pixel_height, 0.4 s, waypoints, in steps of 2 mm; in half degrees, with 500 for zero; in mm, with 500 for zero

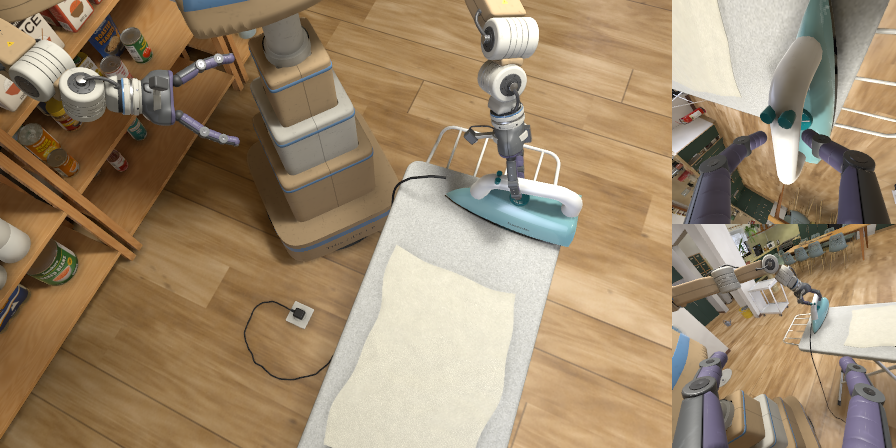R -272 765 579, 89 42 20, 2 39 -92, 126, tips 0 -74 146, 0 74 147. L 267 1003 503, 23 85 -47, 29 41 87, 40, tips 0 29 146, 0 -28 147. Camera 2013, -10 91 39, 99 10 0

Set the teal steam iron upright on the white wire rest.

R228099624500500500500 L517183505500500500486t500492500i500507500
